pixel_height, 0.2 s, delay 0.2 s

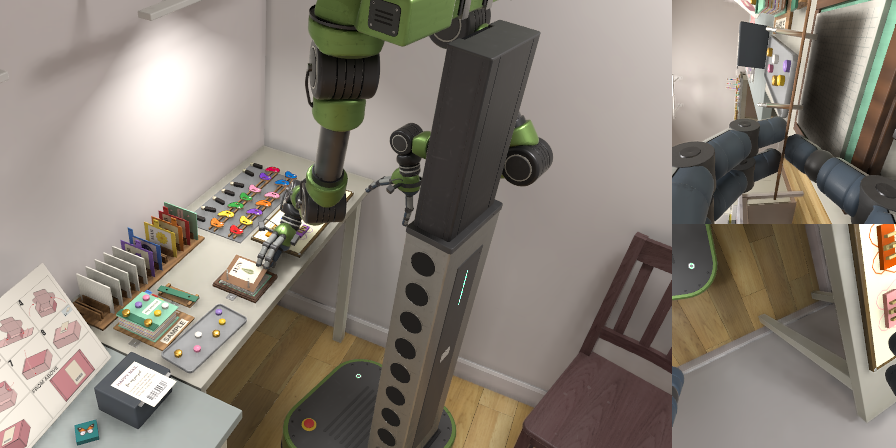R 241 1050 1548, -32 91 25, -71 -41 57, 126, tips 0 -75 146, 12 74 147, -12 74 147. L -109 1128 1327, -41 23 -88, 4 97 23, 0, tips 0 8 145, 12 -6 146, -12 -7 146. Base. Camera 1179, 5 59 81, 100 -8 0

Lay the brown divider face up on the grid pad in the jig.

R387203129i500500500m500500500 L263264049501500499500t500493497i500506498m500505498 B500500500
